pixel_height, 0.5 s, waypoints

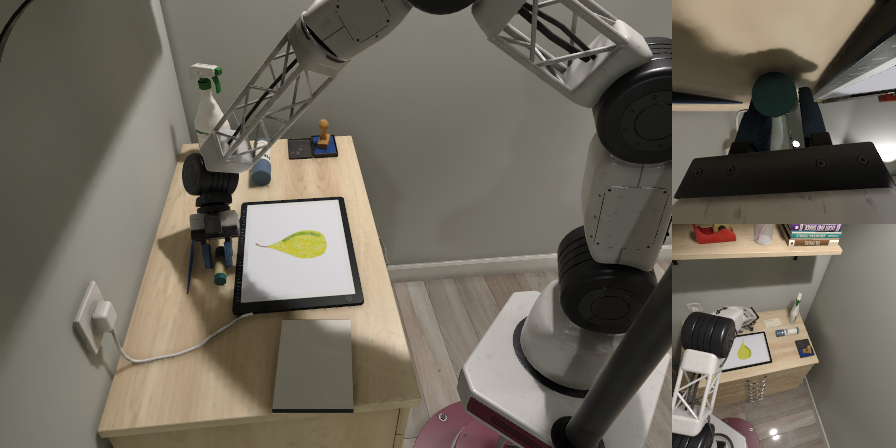R -247 687 707, 12 70 -70, 99 0 17, 31. Camera 712, 0 64 77, 100 0 0

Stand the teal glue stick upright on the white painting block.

R218261025500499501469
